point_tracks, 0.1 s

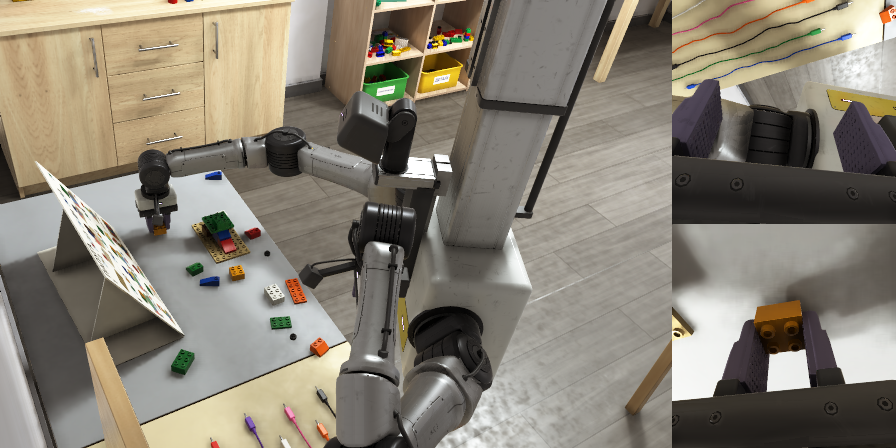R -462 -2 1703, -11 76 64, -90 19 -39, 30. L 49 141 1017, -12 76 63, -3 -64 77, 94. Base. Camera 1182, 11 -76 -64
0: (154.1, 185.4, 1.626)
1: (166.7, 220.4, 1.713)
2: (147.2, 224.1, 1.693)
10: (378.8, 257.4, 0.941)
11: (363.8, 287.7, 1.060)
12: (369.0, 342.7, 0.973)
base: (0.000, 0.000, 0.000)

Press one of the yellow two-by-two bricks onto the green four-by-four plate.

0: (164.2, 175.1, 1.614)
1: (170.6, 211.9, 1.695)
2: (162.9, 213.4, 1.687)
10: (379.0, 257.3, 0.941)
11: (364.0, 287.6, 1.061)
12: (369.2, 342.6, 0.973)
